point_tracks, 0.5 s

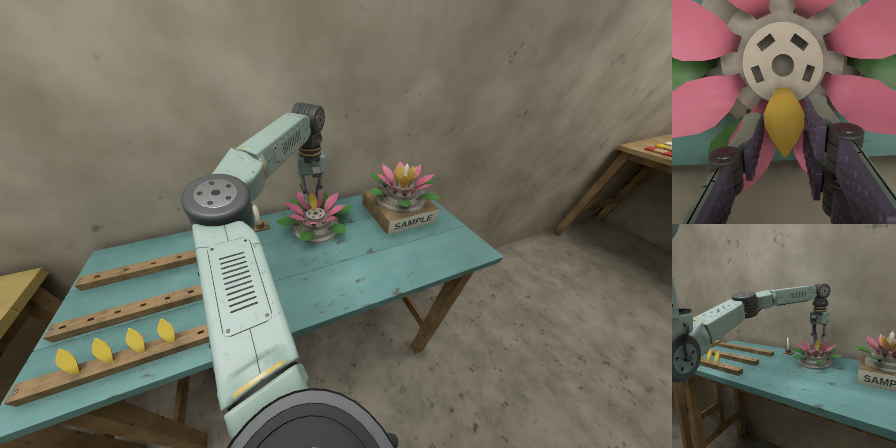R -80 -95 753, -3 75 66, -95 18 -25, 28. Base. Camera 1348, 0 -76 -65
0: (309.6, 161.4, 0.673)
1: (318.2, 193.6, 0.758)
2: (304.3, 195.7, 0.747)
base: (0.000, 0.000, 0.000)

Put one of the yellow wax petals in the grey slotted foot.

0: (309.7, 161.3, 0.673)
1: (318.7, 193.4, 0.759)
2: (303.8, 195.7, 0.746)
